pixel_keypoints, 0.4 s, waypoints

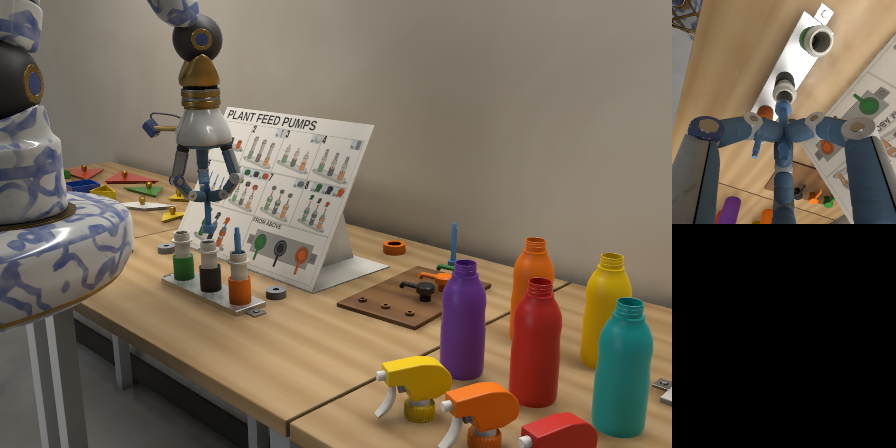R -206 -37 1165, 1 96 26, 71 -19 68, 4, tips 0 -10 131, 8 5 131, -10 5 131. Base. Camera 435, -1 -96 -27

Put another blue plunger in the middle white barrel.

R366359501365471503375469500t500513490i483490484m518490484 B500500500
